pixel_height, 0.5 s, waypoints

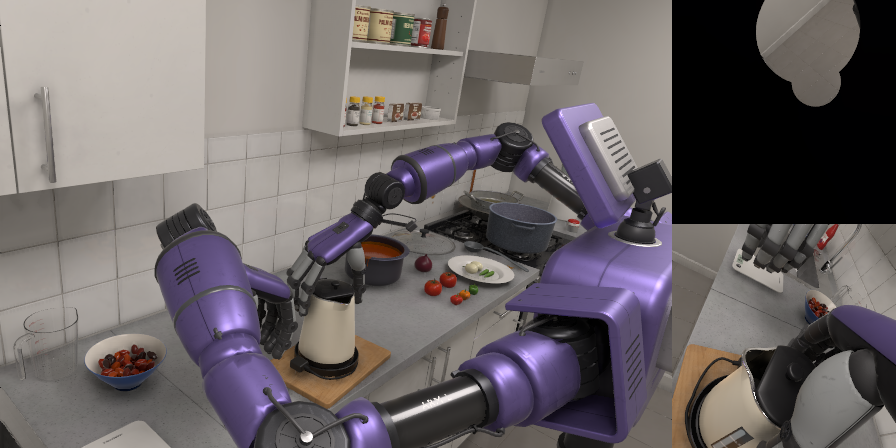R 51 682 1283, 0 100 0, -87 0 -49, 147, tips 26 -5 218, 37 168 220, 7 168 219, -22 169 213, -48 166 187. L -103 657 973, 1 100 0, -73 0 -68, 59, tips 26 -39 217, 37 -124 219, 7 -125 219, -22 -125 213, -48 -129 191. Camera 875, 3 34 94, 100 -10 0

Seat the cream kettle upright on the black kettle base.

R330297204500500500504t500498500i500503500m500503500r500503500l499506497 L258352218500500500499t500500500i500500500r500501500
